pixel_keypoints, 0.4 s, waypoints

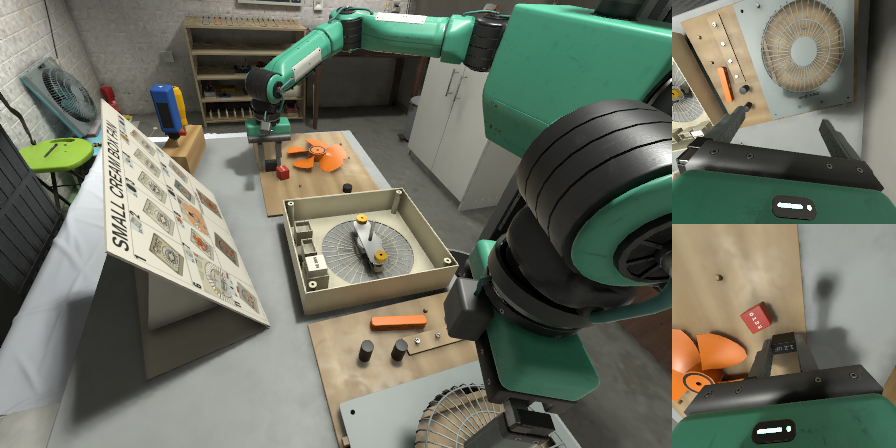R -187 -178 879, -8 74 67, -95 15 -27, 33. L 124 140 290, -7 75 66, -13 65 -75, 110. Base. Camera 1302, 8 -74 -66

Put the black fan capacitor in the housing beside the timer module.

R431341492441401491427402494 L691605500 B500500500
